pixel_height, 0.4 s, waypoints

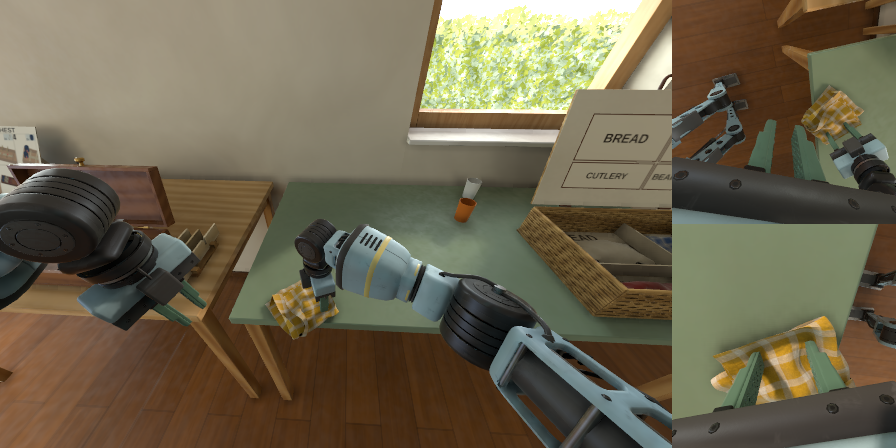R -40 528 341, 0 100 0, 31 0 -95, 50. L -236 335 194, 15 98 9, 45 -15 88, 20. Base. Head 3 39. Camera 542, 0 63 78, 100 0 0

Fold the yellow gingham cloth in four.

R323299011500519500501 L189309207 B500500500
